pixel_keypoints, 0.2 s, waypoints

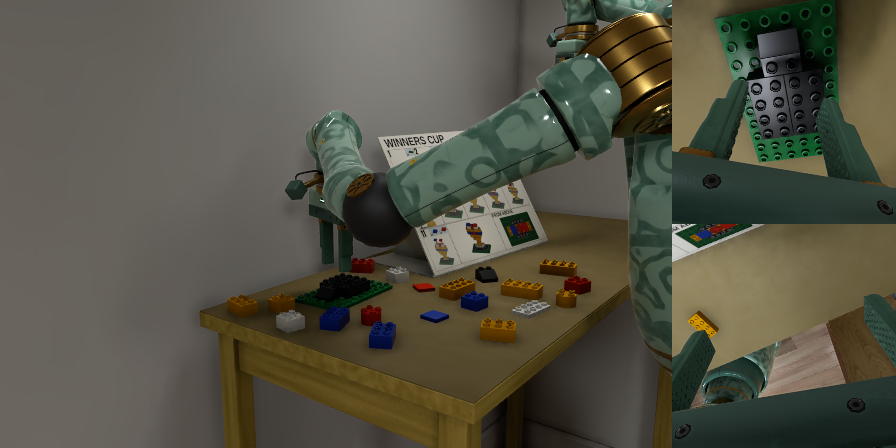R 535 -279 1352, 2 98 19, 81 -13 57, 110. L 0 63 1051, 2 98 20, -48 -16 86, 51. Base. Camera 1134, -2 -98 -19

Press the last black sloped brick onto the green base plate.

R742227500 L514449509508545510521559507 B500500500
